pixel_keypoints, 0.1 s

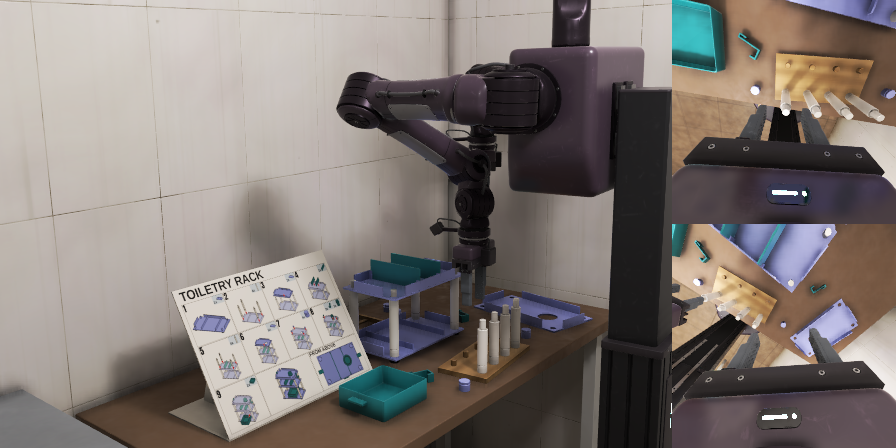R 355 -63 1880, 3 98 20, 1 -20 98, 72. L 299 158 1674, 2 98 19, 60 -17 78, 50. Base. Camera 685, -3 -98 -20

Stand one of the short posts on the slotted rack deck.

R644387500647465500640455500 L643543499650618499636631499 B500500500
